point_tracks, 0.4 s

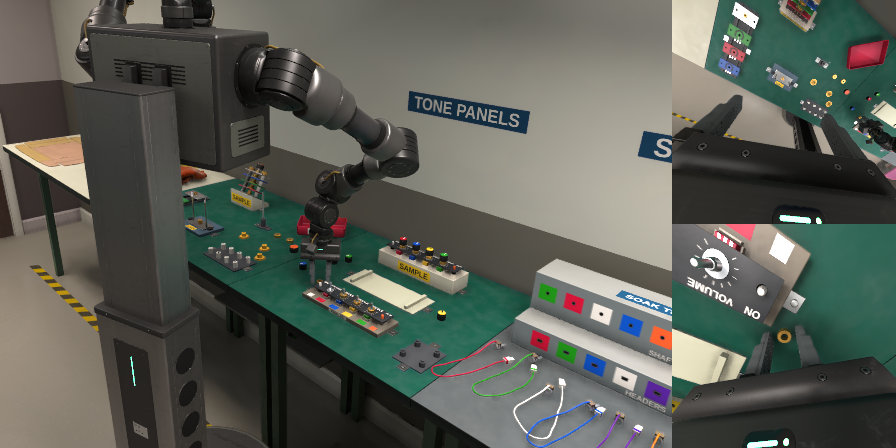R -46 160 1621, -3 92 38, -100 -5 3, 32. L -438 -492 1843, -3 92 38, 88 20 -43, 110. Base. Camera 778, 3 -92 -38
0: (320.0, 240.4, 1.575)
1: (328.1, 278.6, 1.620)
2: (310.2, 277.7, 1.622)
10: (199.6, 35.0, 1.798)
11: (217.5, 75.2, 1.815)
12: (186.6, 71.7, 1.871)
base: (0.000, 0.000, 0.000)

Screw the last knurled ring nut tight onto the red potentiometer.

0: (319.9, 240.3, 1.575)
1: (322.5, 278.3, 1.621)
2: (315.6, 278.0, 1.621)
10: (199.6, 35.0, 1.797)
11: (217.5, 75.2, 1.815)
12: (186.7, 71.6, 1.871)
